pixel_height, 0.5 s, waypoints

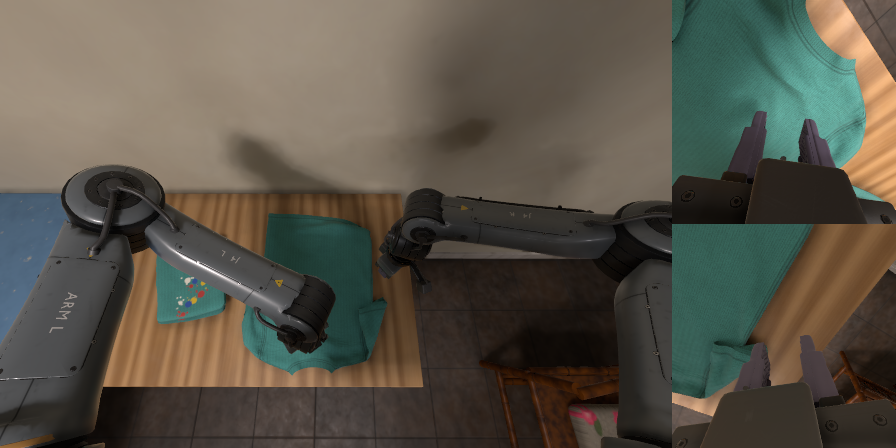R 145 697 182, -2 100 0, 77 2 64, 32. L -74 699 20, -6 100 -1, -82 -6 -57, 34. Base. Head 0 66. Camera 815, 0 91 41, 100 0 0

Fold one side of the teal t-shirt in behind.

R375245097499546501500 L340331098497554503500 B500500500
